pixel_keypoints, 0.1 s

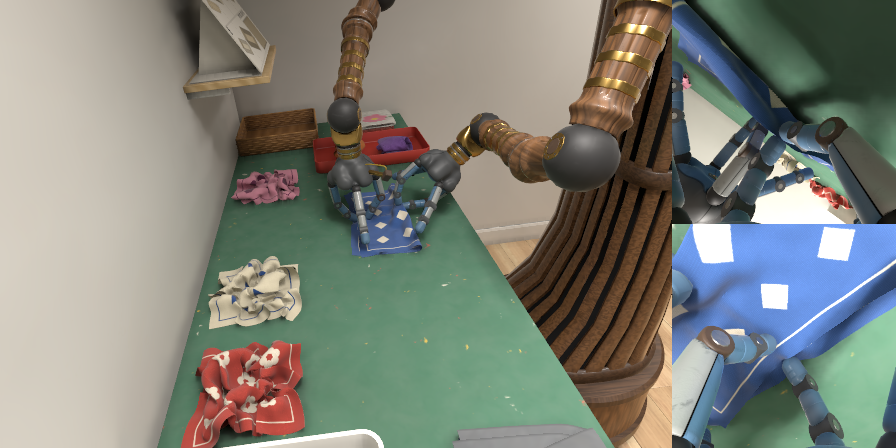R 62 -23 1216, 15 84 52, -98 17 1, 17, tips 0 -25 179, 146 0 157, 0 11 178, -146 0 157. L 177 -54 1204, -69 64 33, 72 56 41, 0, tips 0 7 176, 146 0 157, 0 -11 173, -146 0 157. Base. Camera 644, -10 -84 -52

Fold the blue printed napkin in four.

R516428501527485501517488501t500500500m500494498r500500501 L598424500568473501561465498t500495497i500500500m500509495r500500500 B500500500
